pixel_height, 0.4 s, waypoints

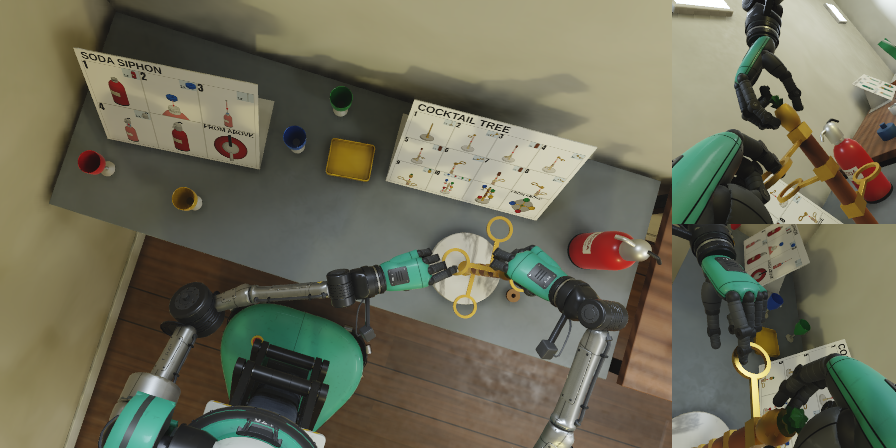R 355 1050 -36, 1 100 1, -74 0 68, 35, tips 15 23 124, 24 73 125, 6 72 125, -10 40 66, -21 39 59. L 228 1128 -35, 69 71 15, -69 71 -16, 40, tips 15 -9 124, 15 -84 125, 7 -44 74, -10 -40 66, -21 -39 59. Base. Camera 1414, 1 100 6, 100 -1 0

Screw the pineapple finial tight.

R507272364500485502497t500503500i500497500m500498500r500500500l500500500 L437270286499501500499t500500500i500500500m500501499r500500499l500500500 B500500500
